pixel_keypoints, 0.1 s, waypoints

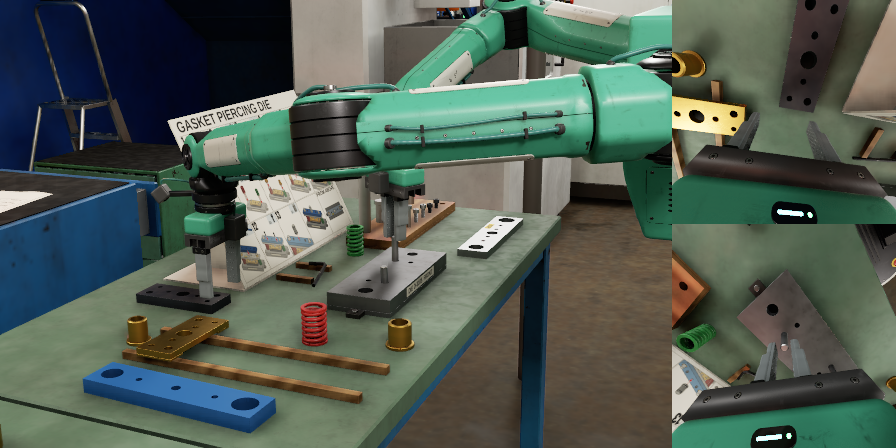R 103 14 1575, 2 96 27, 57 21 -80, 20. L -185 93 1429, 3 96 26, 43 -25 87, 70. Base. Camera 513, -3 -96 -26

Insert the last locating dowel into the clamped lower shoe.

R558403498550500498564507498 L380477500399573500369599500 B499500500
